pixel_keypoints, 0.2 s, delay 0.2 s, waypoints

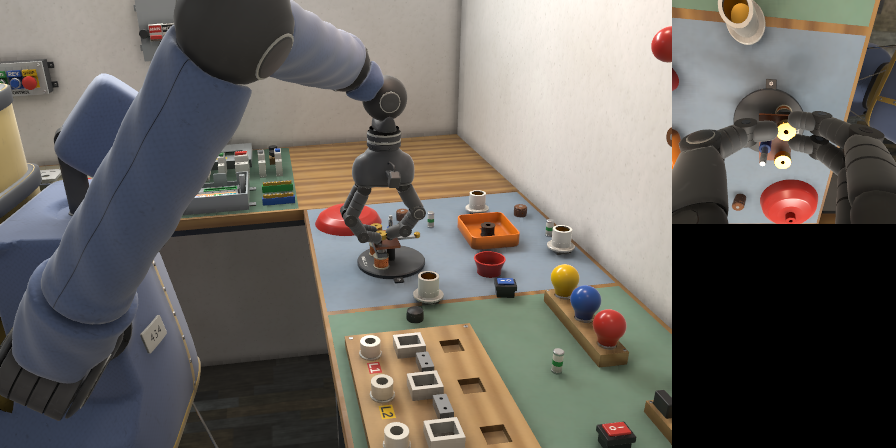R 86 27 1182, 1 92 39, -99 6 -11, 11, tips 0 -18 158, 15 14 160, -15 16 159. Base. Camera 571, -4 -92 -40

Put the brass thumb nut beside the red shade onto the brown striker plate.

R546434503550523501540524502t500505498i500496498m500495498 B499500500
